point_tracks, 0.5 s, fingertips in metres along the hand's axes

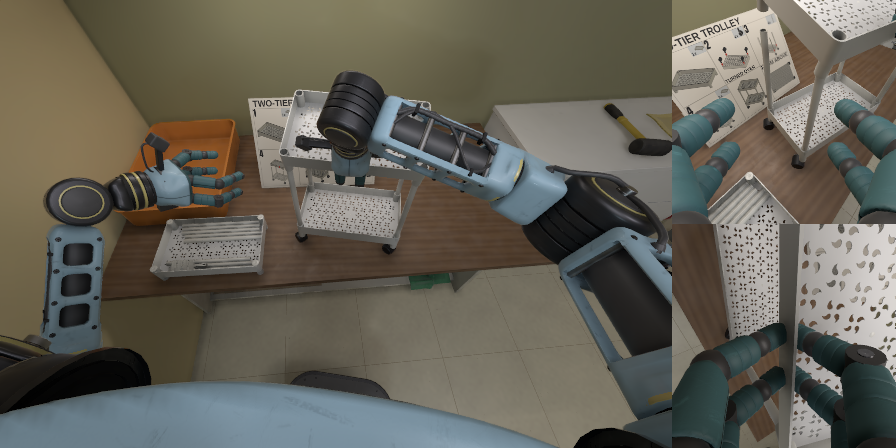R 33 -113 540, 7 10 99, 11 -99 9, 0, tips 19 -4 130, 19 8 130, -19 7 130, -19 -5 130. L -226 -101 531, 62 -32 72, 73 57 -38, 70, tips 19 43 131, 19 -43 131, -19 -43 131, -19 43 131. Base. Head 8 56. Camera 748, 0 -56 -83
0: (350.6, 144.4, 0.420)
1: (350.7, 172.4, 0.539)
2: (351.7, 162.8, 0.540)
3 thumb: (0.019, -0.004, 0.130)
4 index: (0.019, 0.008, 0.130)
5 middle: (-0.019, 0.007, 0.130)
6 ring: (-0.019, -0.005, 0.130)
10: (156.5, 185.8, 0.445)
11: (235.6, 184.0, 0.515)
12: (209.9, 161.9, 0.548)
13 thumb: (0.019, 0.043, 0.131)
14 index: (0.019, -0.043, 0.131)
15 middle: (-0.019, -0.043, 0.131)
16 ring: (-0.019, 0.043, 0.131)
base: (0.000, 0.000, 0.000)
head: (0.140, 0.977)

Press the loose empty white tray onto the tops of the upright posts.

0: (353.6, 123.9, 0.432)
1: (351.5, 167.2, 0.543)
2: (352.5, 158.7, 0.549)
3 thumb: (0.019, 0.020, 0.115)
4 index: (0.018, -0.033, 0.091)
5 middle: (-0.020, -0.033, 0.095)
6 ring: (-0.020, 0.030, 0.101)
10: (156.6, 185.8, 0.445)
11: (235.8, 184.1, 0.515)
12: (210.0, 161.8, 0.548)
